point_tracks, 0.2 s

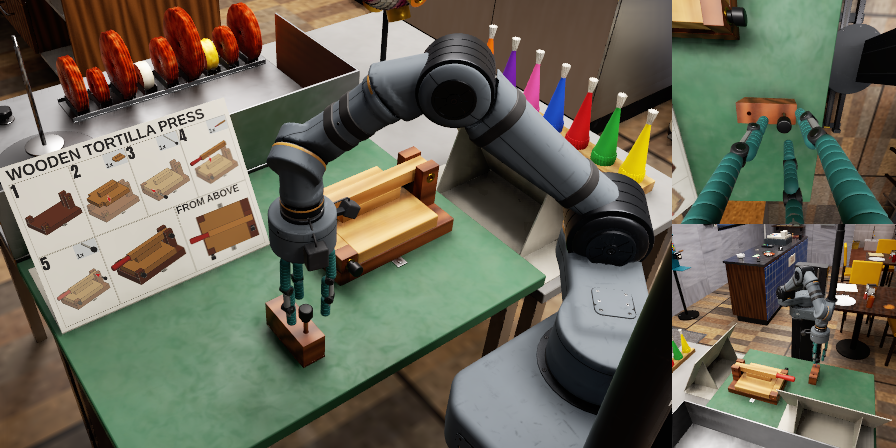R -50 131 1185, 0 76 65, 99 12 -13, 50. Base. Camera 993, 2 -76 -65
0: (302.5, 249.6, 1.106)
1: (283.2, 301.3, 1.189)
2: (325.6, 306.9, 1.180)
base: (0.000, 0.000, 0.000)

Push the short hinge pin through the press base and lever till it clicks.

0: (302.7, 255.3, 1.114)
1: (283.1, 306.2, 1.197)
2: (325.2, 312.0, 1.188)
